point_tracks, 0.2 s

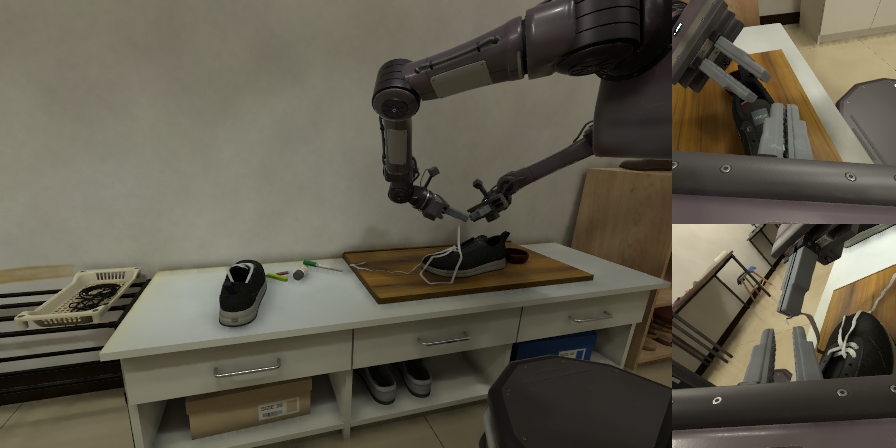R 436 -28 992, -68 27 -68, -57 39 72, 16. L 383 -22 959, 92 39 6, -7 33 -94, 2. Base. Camera 808, 2 -97 -25
0: (489.0, 205.1, 1.074)
1: (480.5, 211.7, 0.979)
2: (470.3, 216.4, 1.005)
10: (426.4, 200.2, 0.952)
11: (463.6, 216.9, 0.949)
12: (461.4, 214.7, 0.969)
base: (0.000, 0.000, 0.000)

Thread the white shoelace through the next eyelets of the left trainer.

0: (491.8, 206.6, 1.069)
1: (482.7, 210.7, 0.975)
2: (472.2, 215.4, 1.001)
10: (427.3, 197.6, 0.955)
11: (464.9, 214.7, 0.946)
12: (462.9, 212.4, 0.968)
